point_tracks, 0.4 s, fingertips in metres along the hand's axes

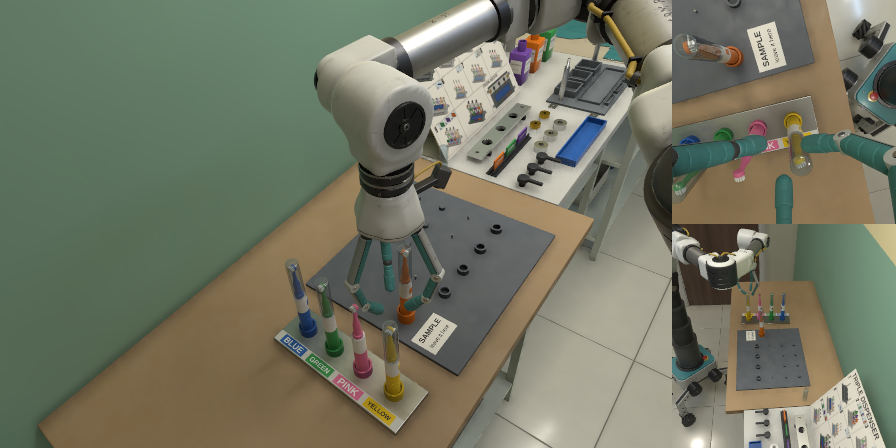R 78 103 675, 11 74 67, 7 67 -74, 33, tips 0 -23 199, 20 12 199, -20 11 199. Base. Camera 1610, -11 -73 -67
0: (388.6, 234.9, 0.595)
1: (388.8, 282.9, 0.694)
2: (394.8, 312.8, 0.655)
3 thumb: (0.000, -0.023, 0.199)
4 index: (0.020, 0.012, 0.199)
5 middle: (-0.020, 0.011, 0.199)
base: (0.000, 0.000, 0.000)

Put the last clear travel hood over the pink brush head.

0: (409.2, 171.7, 0.677)
1: (412.1, 221.4, 0.777)
2: (405.5, 245.1, 0.741)
3 thumb: (0.000, -0.023, 0.200)
4 index: (0.019, 0.012, 0.199)
